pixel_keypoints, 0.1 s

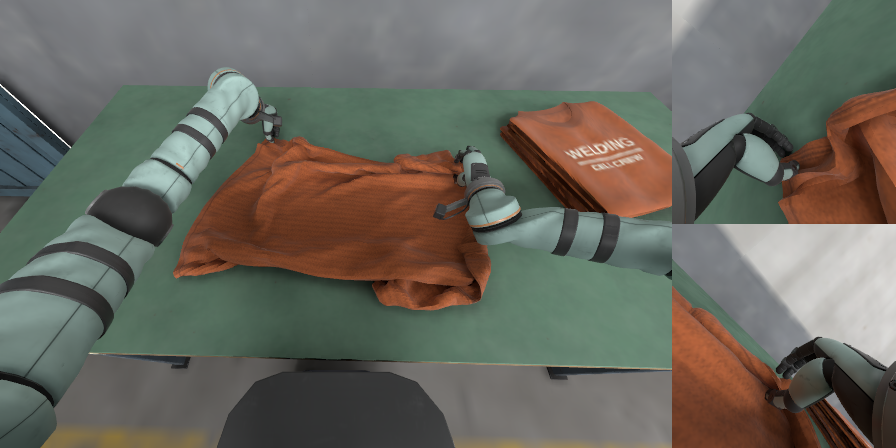R 281 -127 589, 9 -14 99, 11 -98 -15, 25, tips 13 21 104, 17 58 105, 4 60 105. L -168 -232 684, 0 53 85, -14 84 -53, 15, tips 13 -28 103, 18 -55 105, 3 -57 105. Base. Head 0 45. Camera 469, 0 -53 -85

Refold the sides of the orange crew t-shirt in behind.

R645409501618428499622405502t500505499i500496500m500499500 L426307505436376507438366501t501499500i500502499m500502500 B500500500 E500500
